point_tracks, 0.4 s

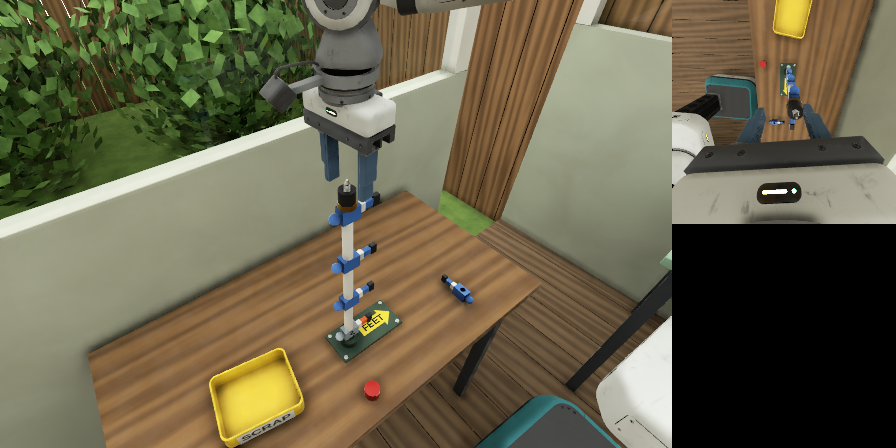R 16 -59 481, 4 73 68, -67 -49 56, 55. Camera 751, -3 -73 -68
0: (345.8, 92.8, 0.399)
1: (366.9, 191.7, 0.460)
2: (328.9, 168.7, 0.502)

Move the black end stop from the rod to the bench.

0: (344.6, 105.4, 0.434)
1: (358.3, 194.1, 0.498)
2: (334.5, 175.5, 0.533)
